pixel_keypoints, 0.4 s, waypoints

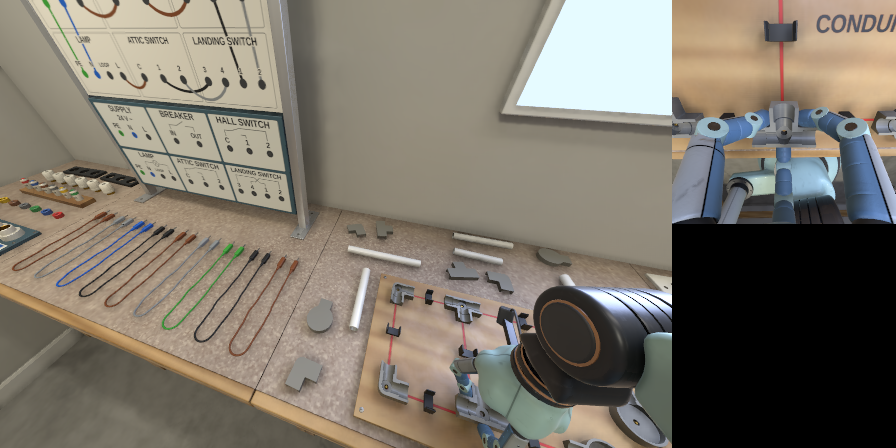R 225 279 342, 1 76 65, 67 48 -57, 33, tips 0 -23 146, 20 11 145, -24 13 146. Base. Camera 483, 0 -76 -65

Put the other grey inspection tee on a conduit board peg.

R680743525629758507654793533t500509497i489495496m515491494 B500500500
